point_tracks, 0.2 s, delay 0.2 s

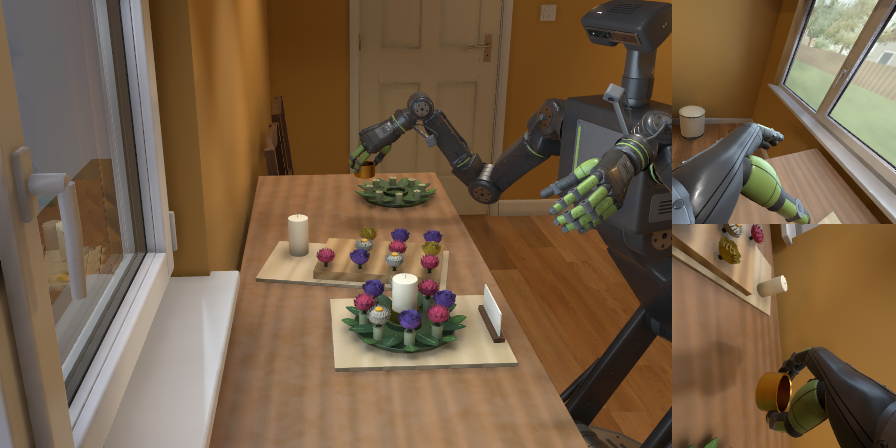R 82 -164 2048, -34 60 72, -80 22 -56, 52, tips 15 14 124, 24 81 126, 6 81 125, -10 43 56, -22 42 51. L 348 -35 1186, -84 48 26, 12 -30 95, 96, tips 15 12 123, 21 -106 124, 4 -106 125, -13 -107 122, -28 -104 102. Base. Camera 1585, -1 -93 -36
0: (381.4, 134.2, 1.961)
1: (374.5, 161.6, 2.068)
2: (354.3, 166.1, 2.028)
3: (0.015, 0.014, 0.124)
4: (0.024, 0.081, 0.126)
5: (0.006, 0.081, 0.125)
6: (-0.010, 0.043, 0.056)
7: (-0.022, 0.042, 0.051)
10: (622.1, 163.2, 1.155)
11: (546.4, 191.6, 1.240)
12: (557.8, 211.1, 1.131)
13: (0.015, 0.012, 0.123)
14: (0.021, -0.106, 0.124)
15: (0.004, -0.106, 0.125)
16: (-0.013, -0.107, 0.122)
17: (-0.028, -0.104, 0.102)
base: (0.000, 0.000, 0.000)

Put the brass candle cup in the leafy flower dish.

0: (395.0, 126.7, 2.045)
1: (388.2, 153.5, 2.150)
2: (372.0, 156.5, 2.123)
3: (0.015, 0.029, 0.122)
4: (0.023, 0.073, 0.125)
5: (0.006, 0.072, 0.123)
6: (-0.010, 0.044, 0.055)
10: (622.4, 163.1, 1.155)
11: (546.7, 191.4, 1.241)
12: (558.2, 210.9, 1.131)
